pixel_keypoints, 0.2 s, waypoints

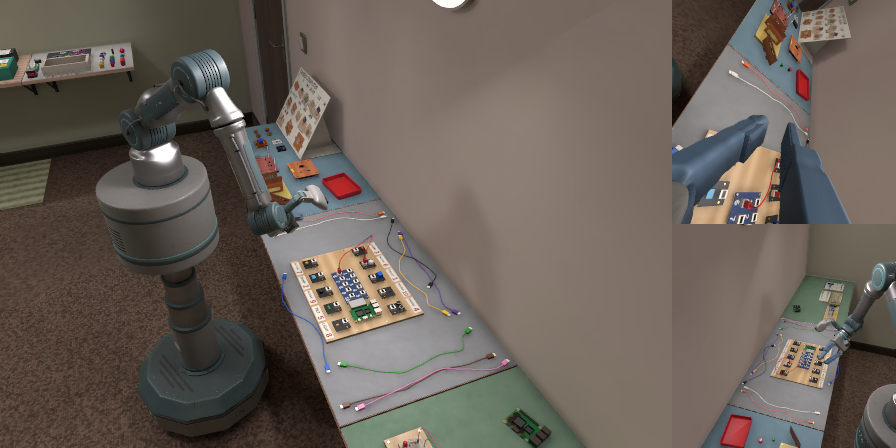R -118 -22 1524, 24 -4 97, 74 -64 -21, 21. Base. Camera 1063, -3 -81 -58

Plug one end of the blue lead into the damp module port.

R441529503447525503458516503 B500501500
